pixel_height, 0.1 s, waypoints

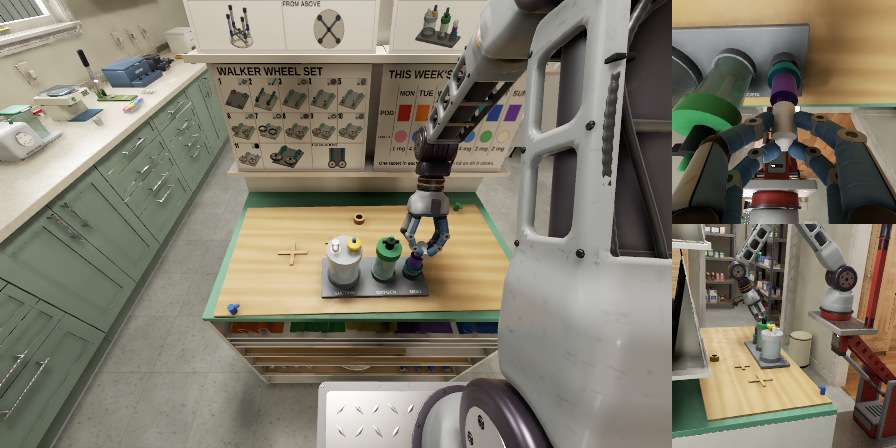R 221 501 382, 0 87 -49, 100 2 2, 17, tips 19 -16 146, 18 17 146, -18 12 145, -18 -12 145. Base. Head 0 47. Camera 657, 0 73 68, 100 0 0

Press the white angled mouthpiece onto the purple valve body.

R420251141501500500486t500522489i499467482m499476487r499523487 E500499
